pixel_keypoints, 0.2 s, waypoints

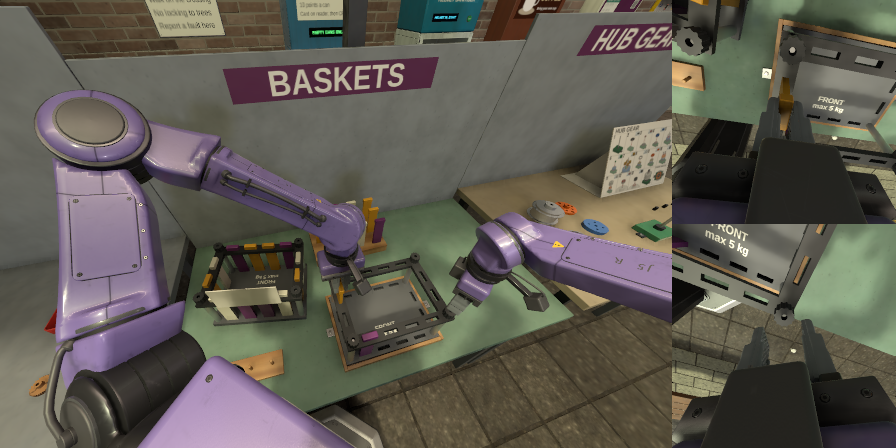R 282 175 514, 0 71 70, 66 -53 53, 38. L 10 151 556, -1 71 71, 97 -18 19, 13. Base. Camera 1509, 0 -71 -71

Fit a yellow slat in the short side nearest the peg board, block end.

R644568500 L504562553506599543499602548 B500500500
